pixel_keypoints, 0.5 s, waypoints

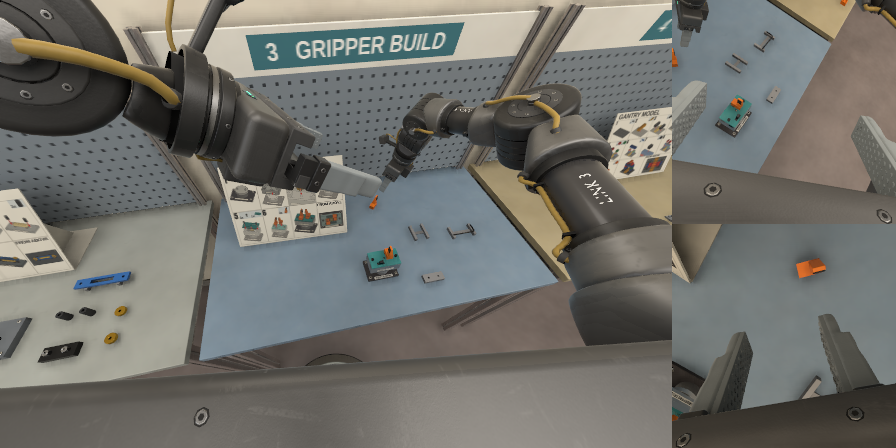R 181 -145 799, -19 47 86, 56 -67 49, 51. L 0 -75 256, 72 6 69, 52 61 -60, 110. Base. Camera 1611, 0 -59 -80

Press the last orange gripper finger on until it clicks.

R564402498545447499554429499 L386342503 B532500499
